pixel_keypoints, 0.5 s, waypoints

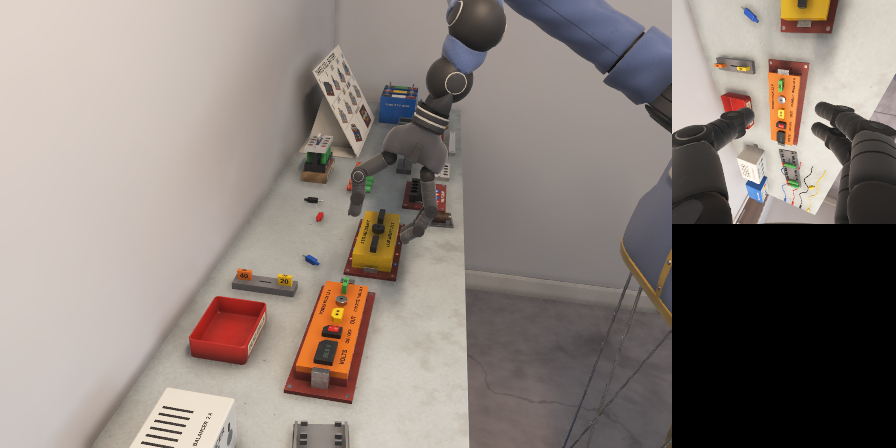R 84 -11 1030, -39 86 32, 91 41 0, 79, tips 0 -51 177, 15 50 178, -15 50 178. Base. Camera 670, 4 -88 -47

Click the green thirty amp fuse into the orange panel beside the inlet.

R580396498525468496576505497t500499499i500501499m500501499 B500500500
